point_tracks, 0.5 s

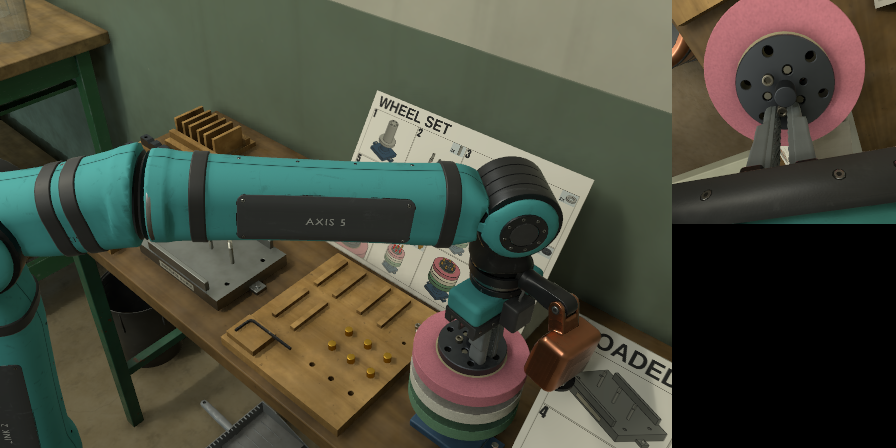R 184 157 824, 1 78 63, 80 -38 46, 9. Base. Camera 1644, 0 -78 -62
0: (496.7, 278.6, 0.749)
1: (474.4, 353.8, 0.817)
2: (490.5, 343.0, 0.831)
base: (0.000, 0.000, 0.000)

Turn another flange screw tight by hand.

0: (492.3, 278.3, 0.748)
1: (467.0, 345.5, 0.827)
2: (489.0, 351.6, 0.819)
